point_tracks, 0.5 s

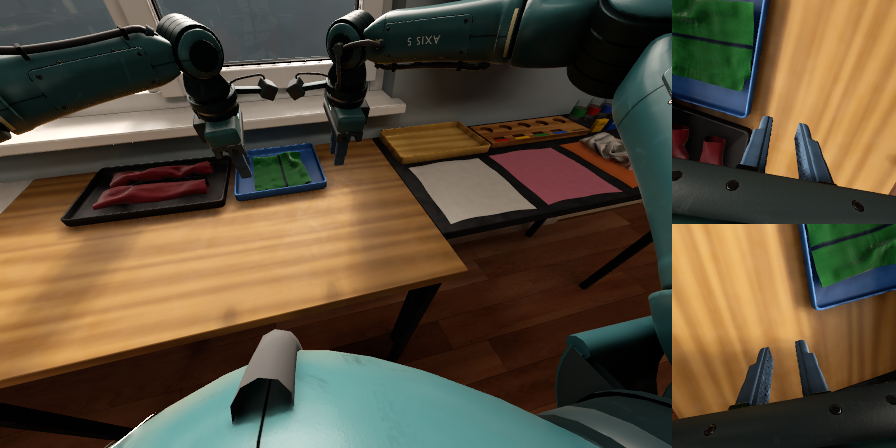R 2 -150 534, -10 55 83, -24 -82 52, 26. L -183 -116 500, 2 53 85, 24 82 -52, 26. Base. Head -12 46. Camera 440, 0 -70 -72
0: (343.6, 98.9, 0.435)
1: (338.8, 160.3, 0.522)
2: (333.6, 145.8, 0.546)
10: (218.6, 109.9, 0.399)
11: (244.2, 173.0, 0.488)
12: (243.1, 157.0, 0.512)
base: (0.000, 0.000, 0.000)
head: (-0.201, 0.798)

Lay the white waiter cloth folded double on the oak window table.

0: (344.0, 98.8, 0.435)
1: (339.0, 160.3, 0.522)
2: (333.8, 145.7, 0.546)
10: (218.9, 109.8, 0.398)
11: (244.4, 172.9, 0.488)
12: (243.3, 156.9, 0.512)
base: (0.000, -0.047, 0.000)
